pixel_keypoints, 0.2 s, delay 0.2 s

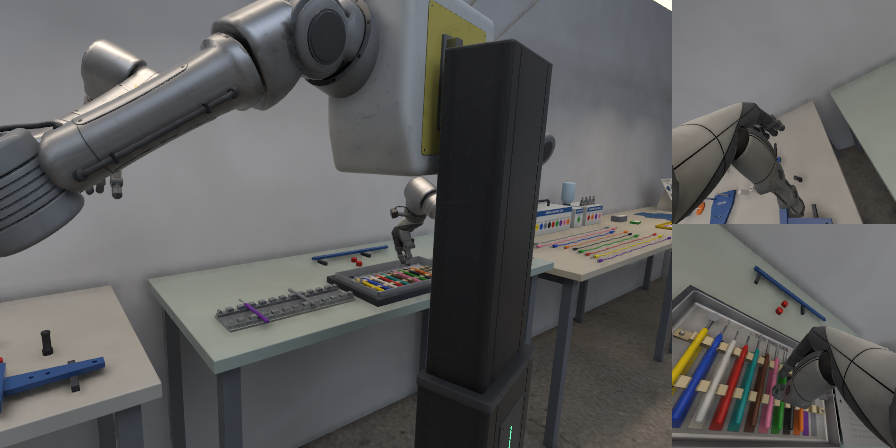R 211 110 1256, 12 99 12, -30 -8 95, 5, tips 16 35 134, 17 66 136, 7 47 80, -10 43 71. L -439 -67 789, -1 98 18, 77 13 -63, 104, tips 9 10 133, 25 -112 135, 6 -113 135, -11 -113 131. Base. Camera 1261, 2 -98 -18

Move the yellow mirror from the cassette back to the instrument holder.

R555498477562555489558554480t500500500i500500500m500500499r500500500 L267351500286451500260443500 B500500500
